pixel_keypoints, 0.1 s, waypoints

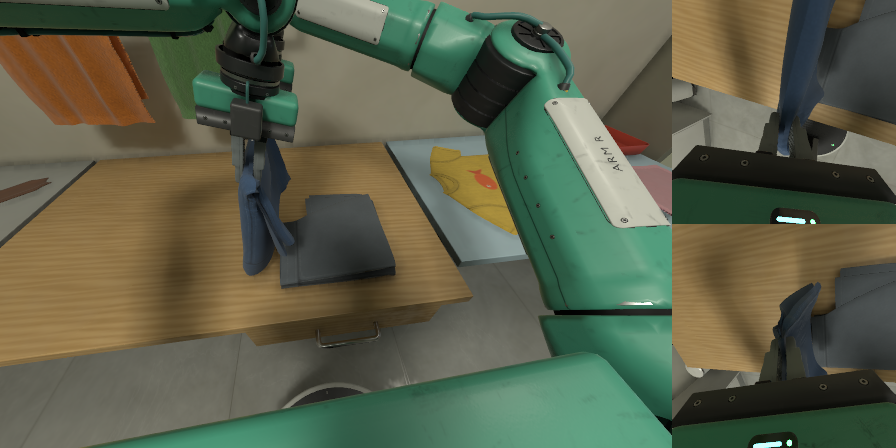R -162 -214 477, -27 70 66, 95 9 30, 7. L -133 -76 341, -28 70 66, 95 9 30, 13. Base. Head -9 46. Camera 1252, 0 -69 -72

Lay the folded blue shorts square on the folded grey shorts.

R443274550425361531434365530 L439329575430444542412437540 B500500500 E500503
